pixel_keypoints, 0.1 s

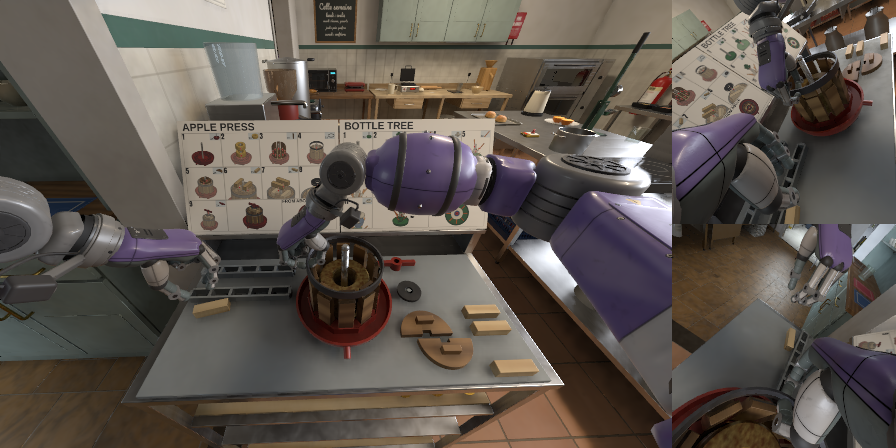R -59 89 461, 15 78 61, -99 14 7, 0, tips 18 37 106, 19 53 107, 6 45 63, -10 42 56. L -239 108 382, 0 79 61, -68 45 -58, 22, tips 15 -28 125, 24 -65 125, 7 -66 125, -10 -40 66. Base. Head -12 38. Camera 517, 0 -79 -61

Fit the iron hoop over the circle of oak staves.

R457495500475562501466564501t502514491i503486491m500500500r500500500 L326512499345605495373581503t500500499i500500500m500500500r500500500 B500500500 E500500
